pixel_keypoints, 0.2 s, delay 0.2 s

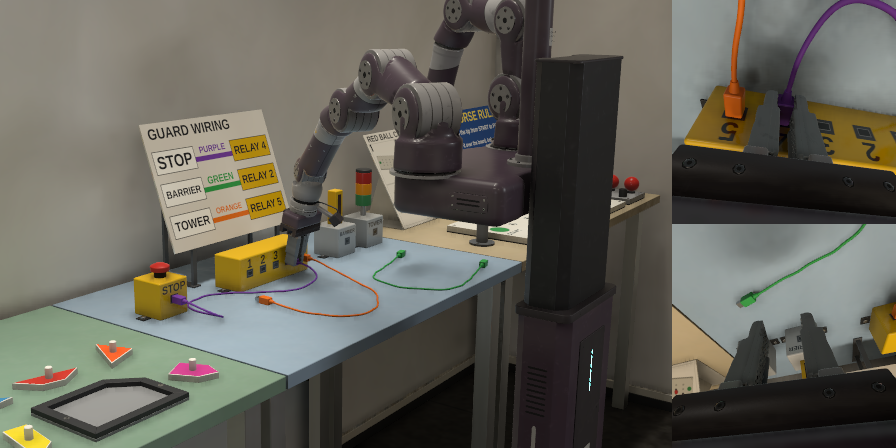R 171 -54 2317, -24 86 44, -69 16 -70, 34. L -99 83 2251, -18 92 35, -59 18 -79, 15. Base. Camera 640, 1 -97 -23

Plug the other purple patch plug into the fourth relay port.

R582401500575463500561468500 L467482499456552502461550497 B500500500
